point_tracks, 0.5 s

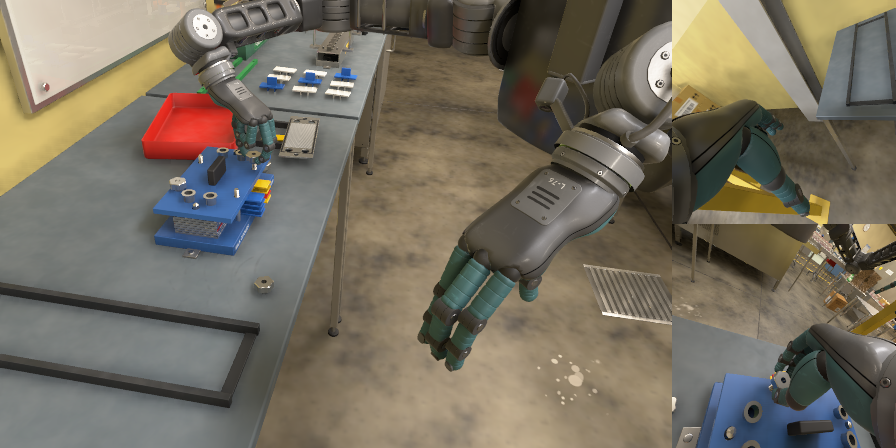R -153 -132 948, -4 83 56, 84 33 -43, 21, tips 14 28 124, 25 63 125, 5 65 125, -10 43 56. L 129 76 444, -5 83 56, 85 -26 46, 96, tips 15 12 123, 21 -106 124, 4 -106 125, -12 -107 122. Base. Camera 533, 5 -83 -56
0: (249.5, 89.3, 0.881)
1: (244.5, 149.2, 0.957)
2: (261.6, 155.1, 0.939)
3: (0.014, 0.028, 0.124)
4: (0.025, 0.063, 0.125)
5: (0.005, 0.065, 0.125)
6: (-0.010, 0.043, 0.056)
10: (518.3, 192.1, 0.376)
11: (527.7, 289.4, 0.471)
12: (432.7, 334.6, 0.417)
13: (0.015, 0.012, 0.123)
14: (0.021, -0.106, 0.124)
15: (0.004, -0.106, 0.125)
16: (-0.012, -0.107, 0.122)
base: (0.000, 0.000, 0.000)

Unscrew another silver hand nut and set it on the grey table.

0: (259.3, 91.5, 0.803)
1: (260.0, 156.6, 0.879)
2: (264.5, 163.2, 0.859)
3: (0.016, 0.047, 0.118)
4: (0.023, 0.053, 0.122)
5: (0.005, 0.056, 0.122)
10: (518.5, 192.1, 0.376)
11: (527.8, 289.4, 0.470)
12: (432.8, 334.6, 0.416)
